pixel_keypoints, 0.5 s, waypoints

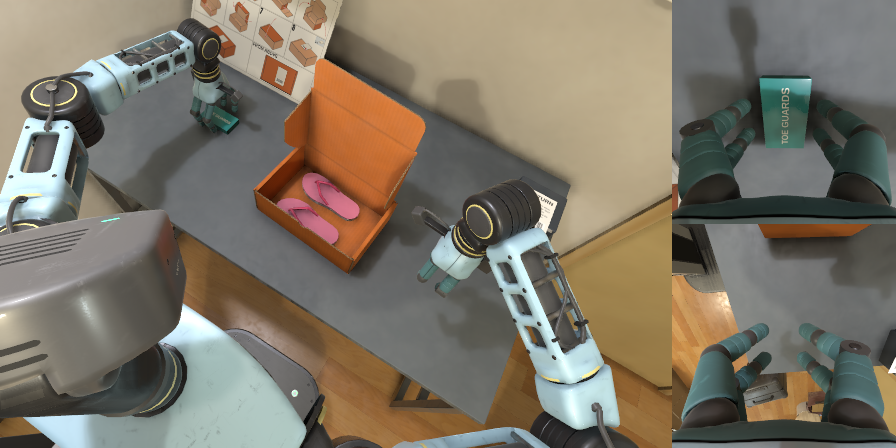R 180 81 656, -10 43 90, 59 -70 40, 30, tips 19 -23 131, 19 23 131, -19 23 131, -19 -23 131. L -308 -286 975, -10 43 90, -52 74 -42, 68, tips 19 42 131, 19 -42 131, -19 -42 131, -19 42 131. Base. Camera 1564, 11 -43 -90

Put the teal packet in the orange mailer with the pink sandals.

R628528498593582500606553497t500501500i500500500m500501500r500500500 L373285506376347514389329497t500481498i500524497m500524497r500476497 B500500500
